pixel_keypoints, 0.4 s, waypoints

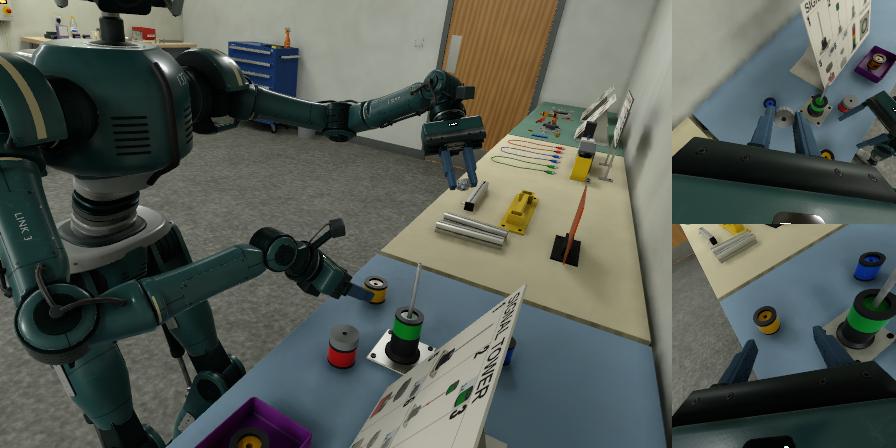R 33 114 861, 64 35 68, 55 40 -73, 78. L 232 -79 827, 10 93 -37, -99 13 6, 27. Base. Camera 549, 10 -90 -42

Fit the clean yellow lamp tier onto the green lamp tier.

R490557565509561563543596571 L612352500615436500634432500 B500500500
